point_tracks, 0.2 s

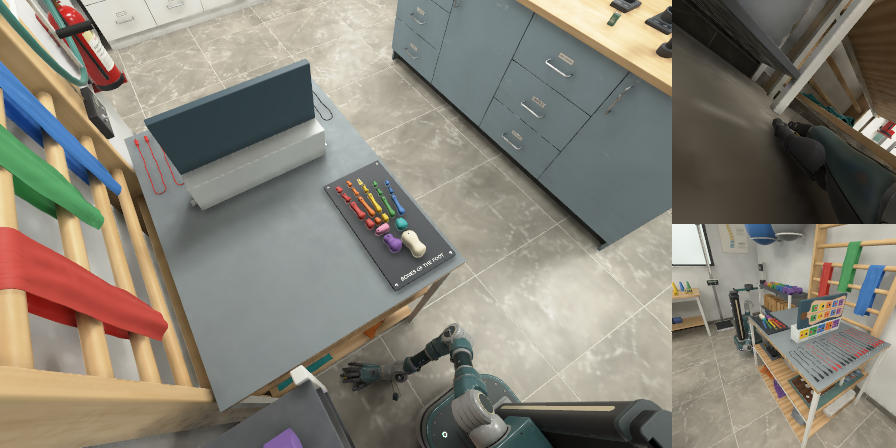R 102 739 1565, -50 43 75, -86 -23 -45, 27, tips 65 91 86, 32 132 109, 6 134 119, -20 123 115, -43 99 102. Base. Camera 1692, -2 -48 -88
0: (370.9, 375.0, 1.475)
1: (360.3, 377.1, 1.576)
2: (352.2, 376.9, 1.554)
3: (0.065, 0.091, 0.086)
4: (0.032, 0.132, 0.109)
5: (0.006, 0.134, 0.119)
6: (-0.020, 0.123, 0.115)
7: (-0.043, 0.099, 0.102)
base: (0.000, 0.000, 0.000)

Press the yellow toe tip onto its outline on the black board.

0: (370.9, 375.1, 1.476)
1: (360.4, 377.1, 1.576)
2: (352.4, 377.0, 1.556)
3: (0.065, 0.091, 0.085)
4: (0.033, 0.134, 0.106)
5: (0.006, 0.131, 0.121)
6: (-0.020, 0.122, 0.116)
7: (-0.043, 0.098, 0.103)
